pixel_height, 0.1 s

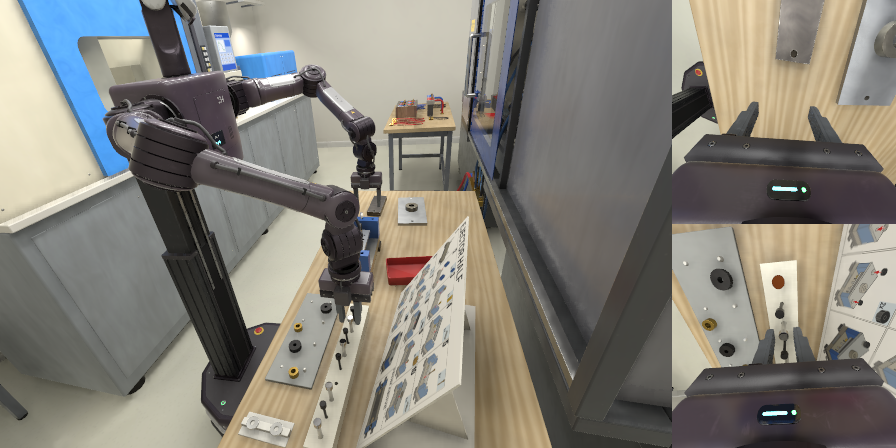R -25 543 529, 0 100 0, 96 0 -27, 26. L 68 534 1097, 0 100 0, 97 0 -24, 72. Base. Camera 624, -5 49 87, 99 10 0

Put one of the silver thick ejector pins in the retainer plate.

R349315081500500500474 L367202090 B500500500
